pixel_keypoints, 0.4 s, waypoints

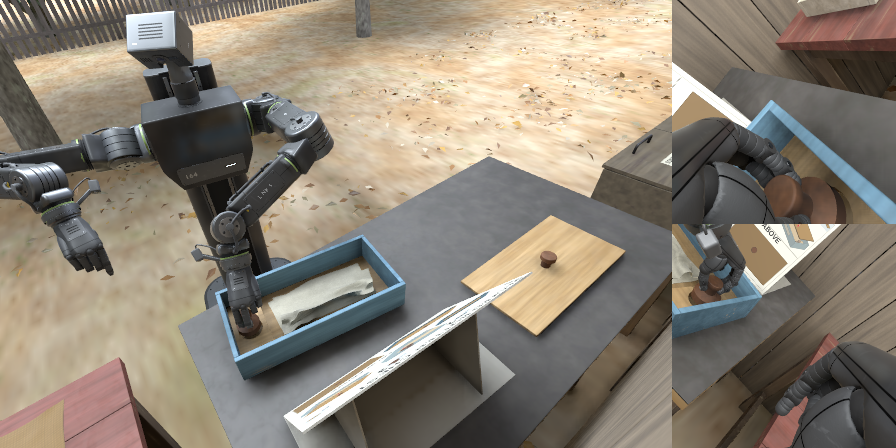R -483 89 752, 7 77 63, 69 42 -59, 17, tips 13 19 105, 13 59 105, 6 36 62, -8 33 55, -18 33 50. L -199 204 788, 8 77 63, -28 -59 76, 18, tips 13 -25 104, 20 -55 105, 5 -56 105, -8 -35 47, -19 -35 43. Base. Camera 1510, -8 -77 -63

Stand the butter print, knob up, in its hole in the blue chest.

R241496500270556498274567503t500500499i500500500m500500500r500500500l500500500 L395584504410631496410643510t502484495i499510497m500508497r500500500l500500500 B500500500
